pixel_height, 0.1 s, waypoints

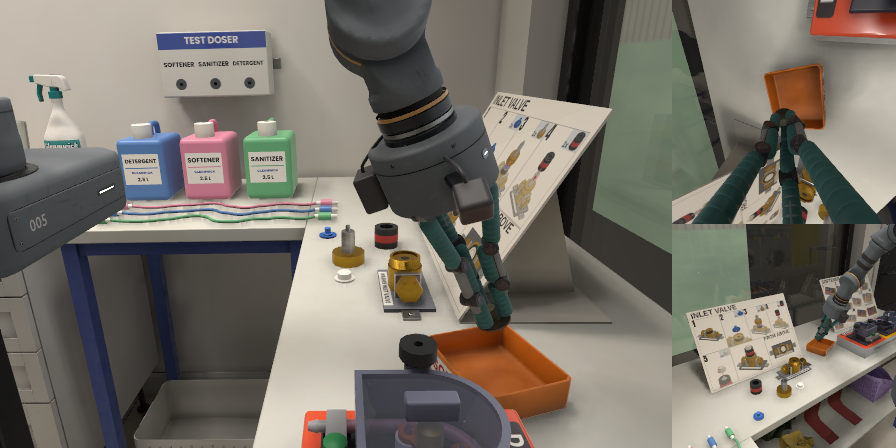R 150 231 416, 40 91 9, -60 33 -73, 12. Camera 311, -1 32 95, 100 2 0

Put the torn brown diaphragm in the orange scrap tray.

R493318073500500500498
